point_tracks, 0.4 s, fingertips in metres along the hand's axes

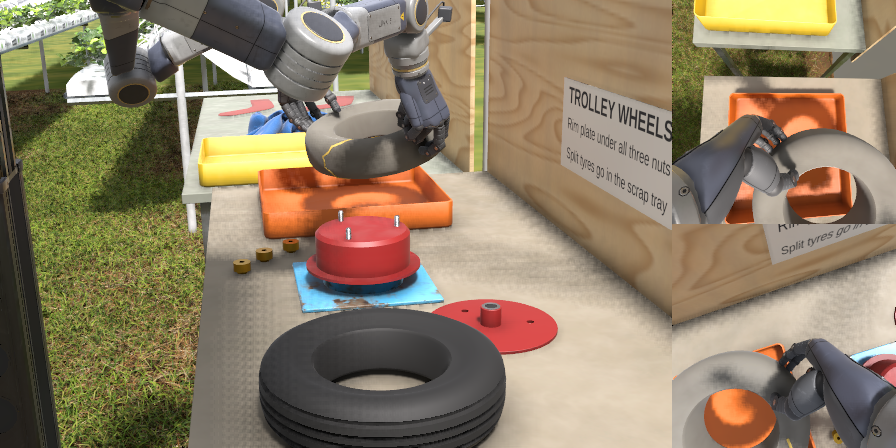R 134 -160 1474, -26 46 85, 68 71 -18, 44, tips 15 22 124, 24 82 125, 6 81 125, -10 41 63, -21 39 57. L -11 -211 1639, 67 73 -14, 29 -43 -85, 50, tips 16 -21 124, 21 -85 125, 4 -88 125, -13 -79 122, -27 -78 110. Base. Camera 457, -3 -96 -29
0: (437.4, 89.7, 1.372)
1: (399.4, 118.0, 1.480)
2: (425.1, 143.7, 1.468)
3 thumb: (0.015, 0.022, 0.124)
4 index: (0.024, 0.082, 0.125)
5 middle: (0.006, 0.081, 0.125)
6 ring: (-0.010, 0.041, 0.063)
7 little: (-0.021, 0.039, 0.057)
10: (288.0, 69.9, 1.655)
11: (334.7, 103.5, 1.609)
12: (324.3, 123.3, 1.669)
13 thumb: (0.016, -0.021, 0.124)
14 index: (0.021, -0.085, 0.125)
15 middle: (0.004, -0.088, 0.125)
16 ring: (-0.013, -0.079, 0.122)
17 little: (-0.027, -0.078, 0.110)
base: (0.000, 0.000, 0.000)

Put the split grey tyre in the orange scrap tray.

0: (434.7, 87.7, 1.377)
1: (398.9, 118.0, 1.483)
2: (418.8, 138.0, 1.475)
3 thumb: (0.015, 0.023, 0.124)
4 index: (0.024, 0.073, 0.125)
5 middle: (0.006, 0.075, 0.124)
6 ring: (-0.010, 0.041, 0.062)
7 little: (-0.021, 0.039, 0.056)
10: (289.1, 69.9, 1.652)
11: (334.8, 105.1, 1.610)
12: (326.9, 121.1, 1.657)
14 index: (0.021, -0.077, 0.125)
15 middle: (0.004, -0.079, 0.124)
16 ring: (-0.013, -0.078, 0.122)
base: (0.001, -0.005, 0.049)
